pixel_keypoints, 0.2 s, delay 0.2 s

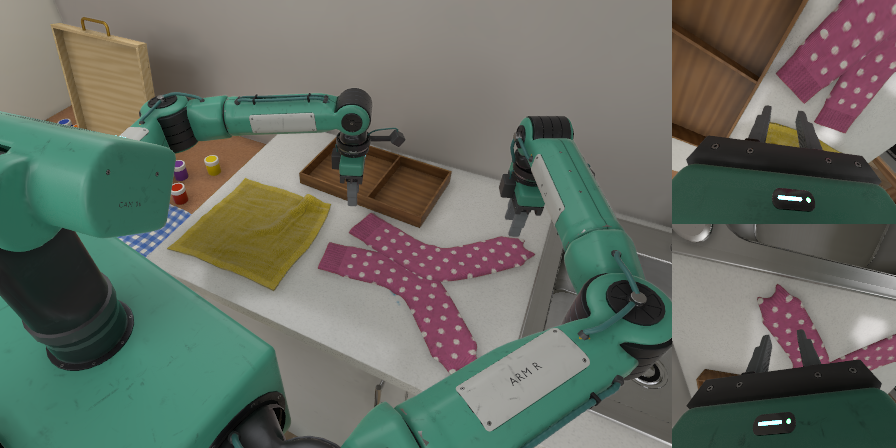R 364 -3 929, 2 71 70, -12 70 -70, 38. L 39 -68 1021, 3 72 69, -12 69 -71, 37. Base. Camera 757, -3 -71 -71

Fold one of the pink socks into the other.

R708435513691489508691514514 L537395497534470500538449494 B500500500
